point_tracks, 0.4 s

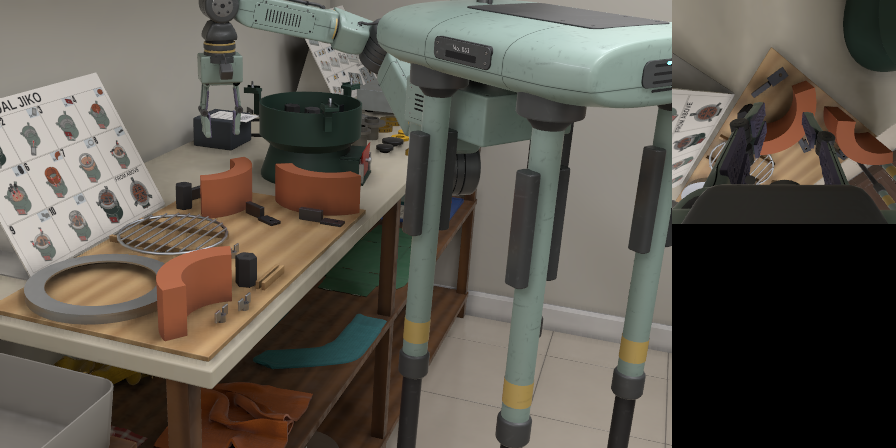R -236 -202 1791, -2 94 35, 96 -8 27, 47. Base. Camera 606, 3 -94 -35
0: (219.1, 66.8, 1.749)
1: (204.2, 125.8, 1.782)
2: (236.6, 124.2, 1.800)
base: (0.000, 0.000, 0.000)

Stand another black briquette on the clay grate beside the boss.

0: (185.3, 96.4, 1.712)
1: (170.5, 154.3, 1.755)
2: (203.4, 156.1, 1.751)
